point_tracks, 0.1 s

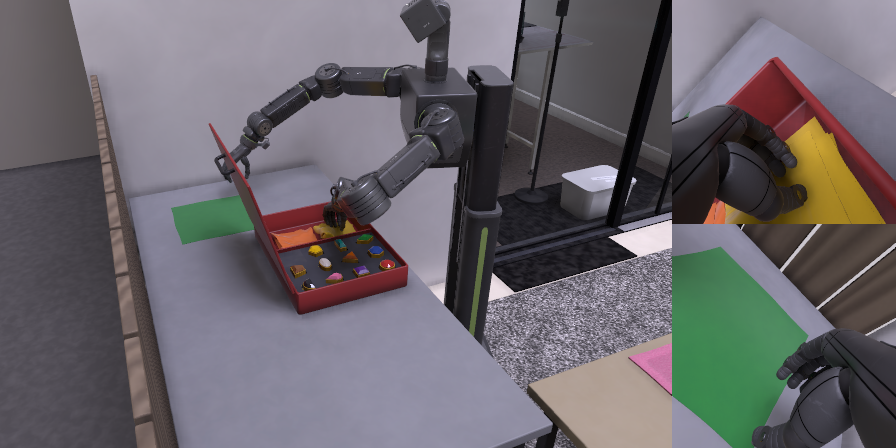R -340 -161 1993, 1 86 51, -91 22 -35, 45, tips 13 10 104, 17 68 106, 3 68 105, -11 69 102, -23 70 92. L 13 6 1830, 2 86 51, 37 47 -80, 16, tips 13 -25 104, 18 -53 105, 3 -54 106, -11 -54 102, -23 -56 92. Base. Camera 951, -2 -86 -51
0: (233.8, 144.5, 1.932)
1: (246.3, 174.8, 2.005)
2: (228.0, 178.4, 1.982)
3: (0.013, 0.010, 0.104)
4: (0.017, 0.068, 0.106)
5: (0.003, 0.068, 0.105)
6: (-0.011, 0.069, 0.102)
7: (-0.023, 0.070, 0.092)
10: (338.3, 191.5, 1.768)
11: (341.1, 227.5, 1.815)
12: (336.8, 222.2, 1.844)
13: (0.013, -0.025, 0.104)
14: (0.018, -0.053, 0.105)
15: (0.003, -0.054, 0.106)
16: (-0.011, -0.054, 0.102)
17: (-0.023, -0.056, 0.092)
base: (0.000, 0.000, 0.000)

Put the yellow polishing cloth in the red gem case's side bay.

0: (233.7, 144.5, 1.932)
1: (246.3, 174.8, 2.005)
2: (228.0, 178.4, 1.982)
10: (338.2, 190.2, 1.765)
11: (341.1, 226.3, 1.812)
12: (336.8, 221.0, 1.841)
14: (0.018, -0.054, 0.106)
15: (0.004, -0.054, 0.106)
17: (-0.023, -0.055, 0.092)
